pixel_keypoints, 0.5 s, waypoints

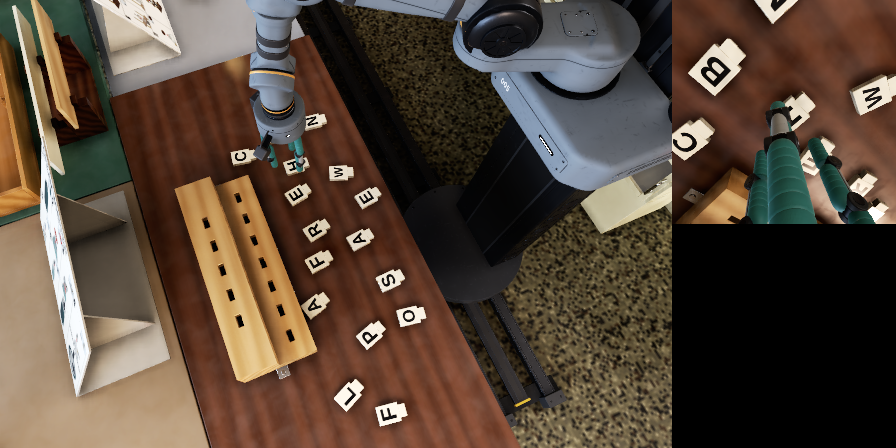R -111 -154 1095, 0 37 93, 94 -31 13, 54. Base. Camera 1013, 1 -37 -93

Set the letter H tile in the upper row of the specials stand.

R447363514 B500499500
